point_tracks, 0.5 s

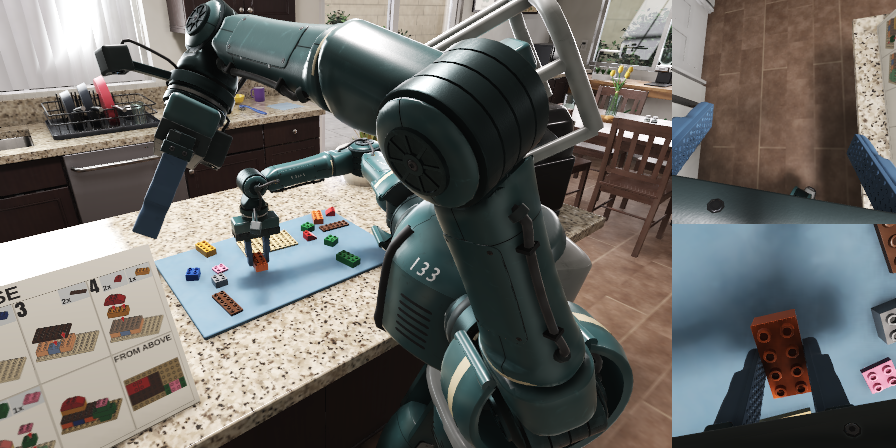R -201 90 1097, -1 89 45, -91 18 -38, 31. L -188 -2 428, -32 94 -13, -40 -1 91, 110. Base. Camera 646, 1 -89 -46
0: (253.9, 216.0, 1.044)
1: (267.0, 255.8, 1.107)
2: (247.6, 260.0, 1.088)
10: (191.8, 113.6, 0.443)
11: (148.1, 220.9, 0.487)
12: (148.2, 221.9, 0.368)
base: (0.000, 0.000, 0.000)

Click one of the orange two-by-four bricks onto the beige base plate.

0: (259.7, 193.2, 1.144)
1: (266.1, 231.8, 1.202)
2: (259.1, 233.3, 1.193)
10: (191.8, 113.6, 0.444)
11: (148.1, 220.8, 0.487)
12: (148.3, 221.8, 0.368)
